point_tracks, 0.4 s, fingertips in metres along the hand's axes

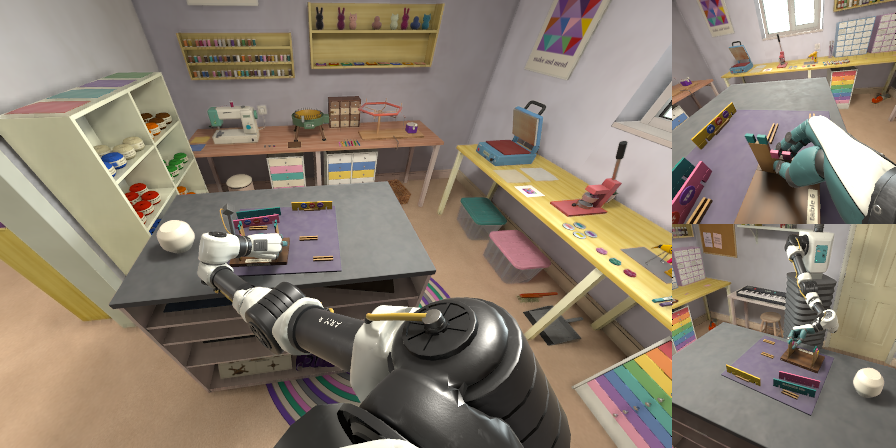R -198 56 834, 5 7 100, 100 -2 -5, 0, tips 16 38 124, 25 51 125, 5 52 125, -10 43 56, -22 42 51. Base. Head -49 41. Camera 655, 1 -76 -66
0: (264.0, 239.6, 0.714)
1: (273.1, 239.8, 0.834)
2: (279.0, 239.7, 0.833)
3 thumb: (0.016, 0.038, 0.124)
4 index: (0.025, 0.051, 0.125)
5 middle: (0.005, 0.052, 0.125)
6 ring: (-0.010, 0.043, 0.056)
7 little: (-0.022, 0.042, 0.051)
base: (0.000, 0.000, 0.000)
head: (-0.858, 0.718)

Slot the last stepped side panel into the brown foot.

0: (264.8, 242.0, 0.719)
1: (273.6, 242.0, 0.839)
2: (279.6, 241.9, 0.838)
3 thumb: (0.020, 0.072, 0.106)
4 index: (0.019, 0.034, 0.116)
5 middle: (0.005, 0.037, 0.115)
6 ring: (-0.011, 0.042, 0.056)
7 little: (-0.021, 0.042, 0.051)
head: (-0.857, 0.719)
